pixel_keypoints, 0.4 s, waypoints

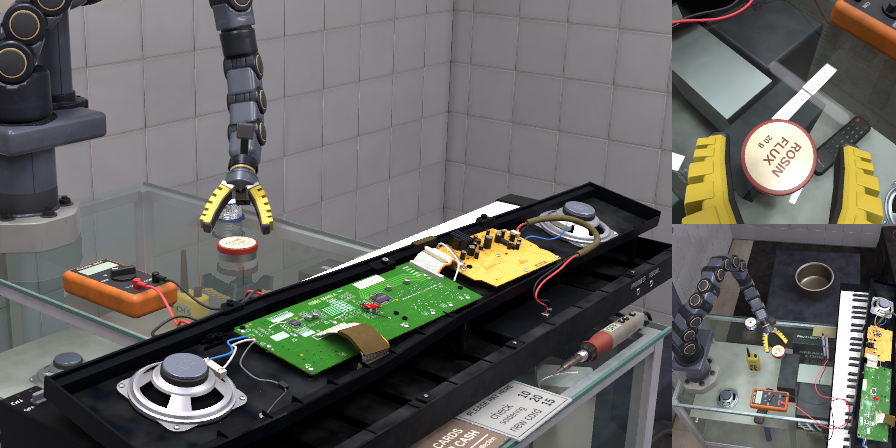R -146 -1 1646, -4 80 -60, -100 -3 2, 62. Camera 557, 2 -95 -31

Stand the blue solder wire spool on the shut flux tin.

R392364549422450555366452547
